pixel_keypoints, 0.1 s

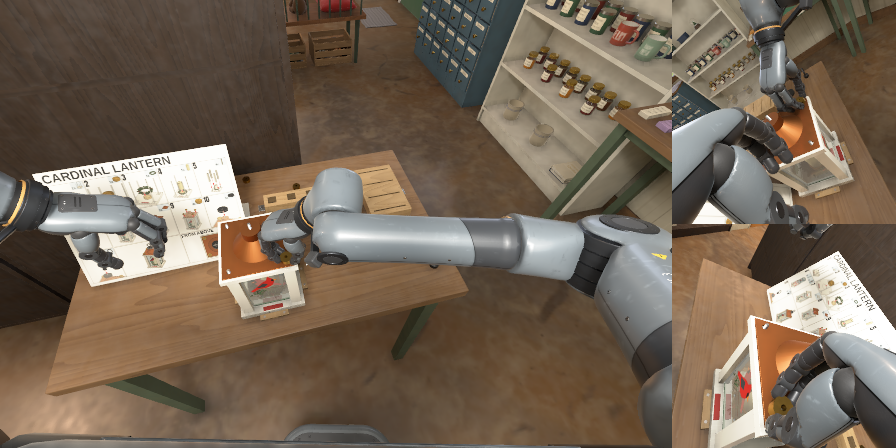R -101 66 622, 1 61 79, -94 -26 21, 15, tips 17 31 123, 25 62 125, 6 63 125, -13 41 60. L -324 49 504, 0 61 79, -87 38 -30, 45, tips 17 -16 123, 26 -77 125, 6 -77 125, -13 -40 66. Base. Head 1 53. Camera 1599, 0 -61 -80

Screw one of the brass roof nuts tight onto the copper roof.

R440491502452552501446543504t502514496i499492498m500492497r500501498 L255471501279556501321531501t500500500i500500500m500500500r500500500 B500500500
